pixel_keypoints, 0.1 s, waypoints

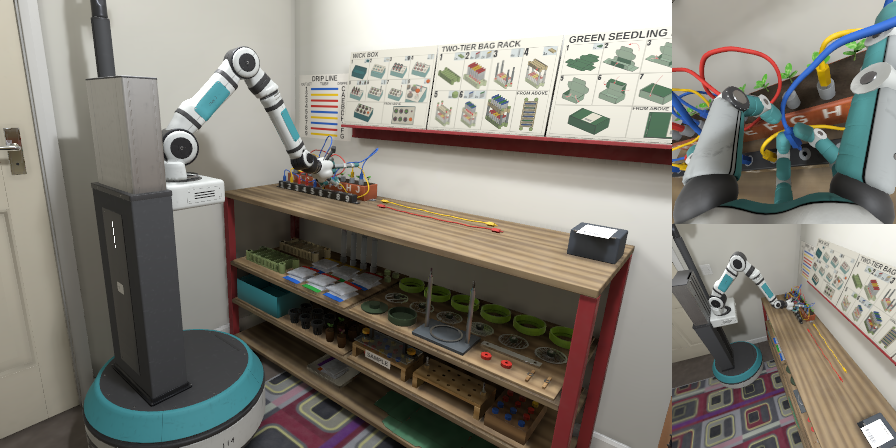R -4 -210 1864, 51 14 85, -8 99 -12, 22, tips 0 -18 133, 113 -36 129, 12 15 133, -12 15 133, -113 -37 129. Base. Camera 1173, 2 -96 -27

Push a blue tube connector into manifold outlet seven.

R483420501498426500498435501t500501500i500500500m483499494r519496488l500500500 B500500500
